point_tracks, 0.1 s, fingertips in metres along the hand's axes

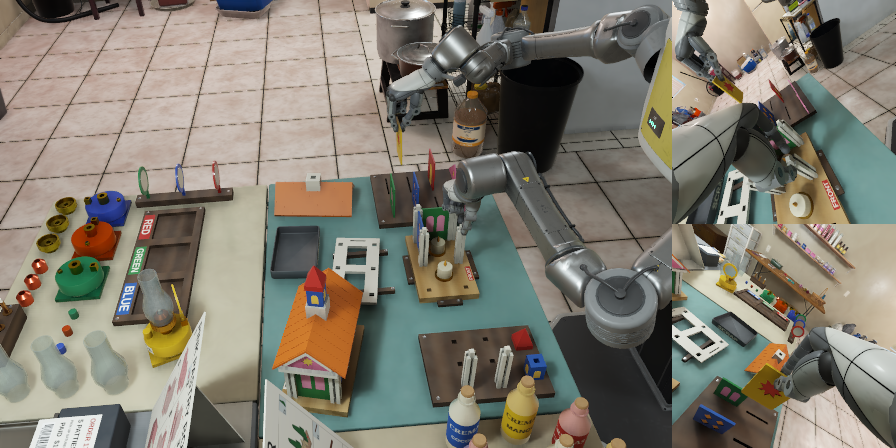R 159 -243 1487, -7 78 62, -100 -2 -10, 0, tips 18 46 133, 18 59 135, 7 49 68, -11 47 60. L 284 -3 1346, 6 77 64, 15 63 -77, 12, tips 15 -29 134, 19 -66 135, 7 -47 71, -11 -45 63. Base. Camera 1008, -5 -77 -64
0: (406.1, 80.7, 1.413)
1: (403.0, 125.5, 1.488)
2: (395.1, 125.3, 1.487)
3 thumb: (0.018, 0.046, 0.133)
4 index: (0.018, 0.059, 0.135)
5 middle: (0.007, 0.049, 0.068)
6 ring: (-0.011, 0.047, 0.060)
10: (465.4, 178.3, 1.270)
11: (463.2, 226.2, 1.334)
12: (458.9, 217.4, 1.359)
13 thumb: (0.015, -0.029, 0.134)
14 index: (0.019, -0.066, 0.135)
15 middle: (0.007, -0.047, 0.071)
16 ring: (-0.011, -0.045, 0.063)
base: (0.000, 0.000, 0.000)

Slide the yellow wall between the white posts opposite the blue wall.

0: (418.8, 82.7, 1.369)
1: (415.1, 129.0, 1.444)
2: (406.8, 128.7, 1.442)
3 thumb: (0.022, 0.083, 0.111)
4 index: (0.027, 0.017, 0.106)
10: (466.2, 170.9, 1.256)
11: (464.8, 221.3, 1.316)
12: (458.8, 209.3, 1.349)
13 thumb: (0.014, -0.022, 0.134)
14 index: (0.016, -0.077, 0.135)
15 middle: (0.007, -0.047, 0.077)
16 ring: (-0.011, -0.044, 0.069)
